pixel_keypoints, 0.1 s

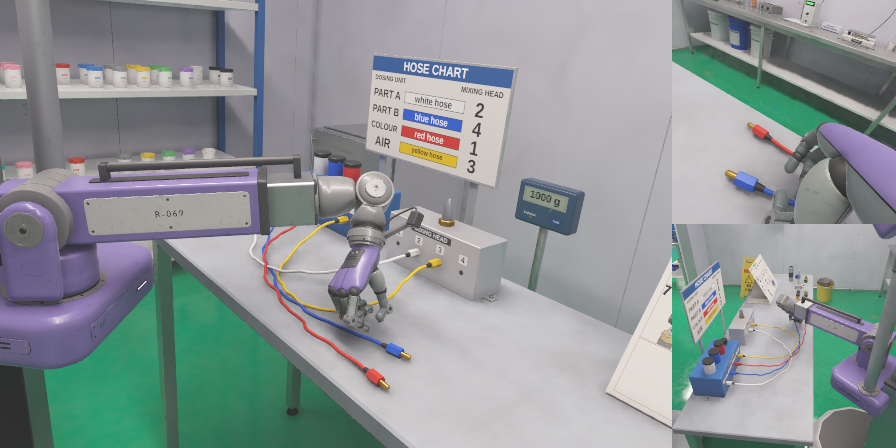R 62 170 882, 30 94 13, -65 30 -69, 7, tips 17 29 104, 18 66 105, 6 37 86, -9 32 79, -18 32 70. Base. Camera 479, 6 -94 -33

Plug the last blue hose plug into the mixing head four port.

R520562498547659498539668502t500500500i500500499m500500499r500499499l500501500 B500500500
